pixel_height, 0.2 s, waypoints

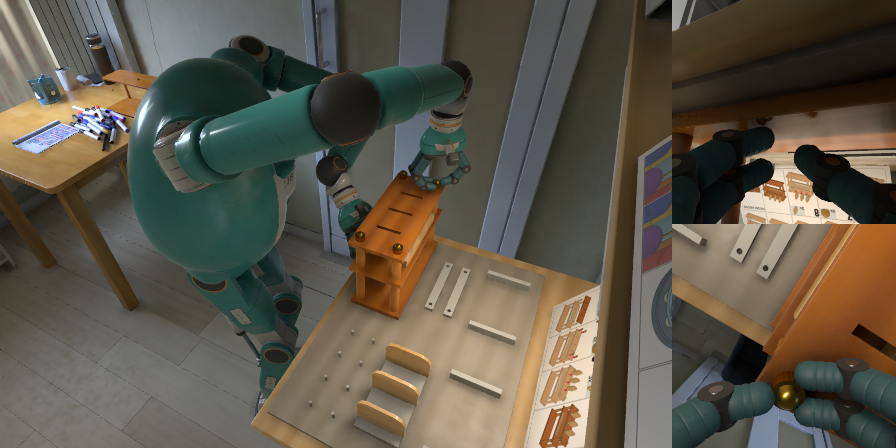R 190 564 754, 1 100 1, -99 1 -11, 10, tips 0 -14 129, 12 14 131, -12 13 130. L 66 710 680, 44 61 -66, 83 0 56, 12, tips 0 15 145, 12 -14 146, -12 -14 147. Base. Camera 753, -3 66 75, 100 5 0

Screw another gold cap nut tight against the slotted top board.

R437186189501607502490t500504498i500497498m500498499 L379261039502501501503t500500500i500496502m500500500 B500500500
